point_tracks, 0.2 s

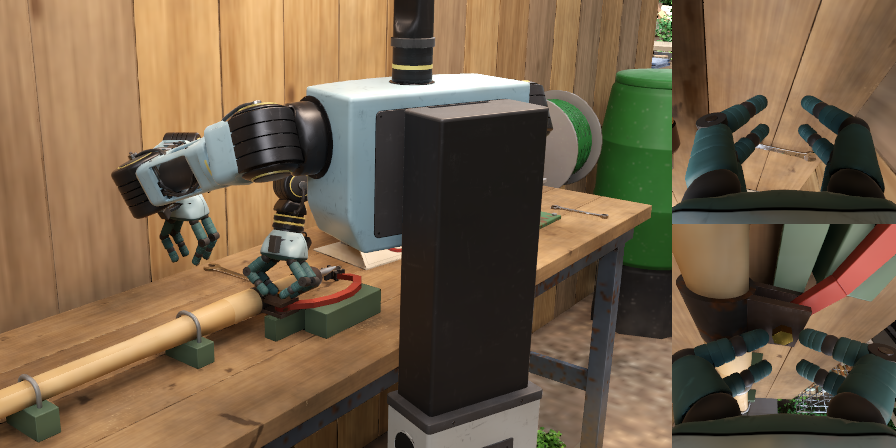R -110 145 1579, -14 99 0, 90 13 -42, 25, tips 19 -21 109, 19 21 109, -19 20 109, -19 -20 109. L -299 62 1731, 2 95 30, -91 -11 39, 34, tips 19 25 131, 19 -25 131, -19 -25 131, -19 25 131. Base. Camera 681, 0 -96 -30
0: (285.7, 237.0, 1.579)
1: (266.0, 298.5, 1.588)
2: (287.0, 302.6, 1.569)
3: (0.019, -0.021, 0.109)
4: (0.019, 0.021, 0.109)
5: (-0.019, 0.020, 0.109)
6: (-0.019, -0.020, 0.109)
10: (185.2, 197.0, 1.695)
11: (178.3, 251.8, 1.742)
12: (200.6, 255.0, 1.721)
13: (0.019, 0.025, 0.131)
14: (0.019, -0.025, 0.131)
15: (-0.019, -0.025, 0.131)
16: (-0.019, 0.025, 0.131)
base: (0.000, 0.000, 0.000)

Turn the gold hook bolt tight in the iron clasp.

0: (279.9, 236.8, 1.580)
1: (272.0, 301.9, 1.571)
2: (296.0, 300.0, 1.580)
6: (-0.019, -0.020, 0.108)
10: (185.1, 197.0, 1.695)
11: (178.2, 251.8, 1.742)
12: (200.5, 255.0, 1.720)
13: (0.019, 0.026, 0.131)
14: (0.019, -0.026, 0.131)
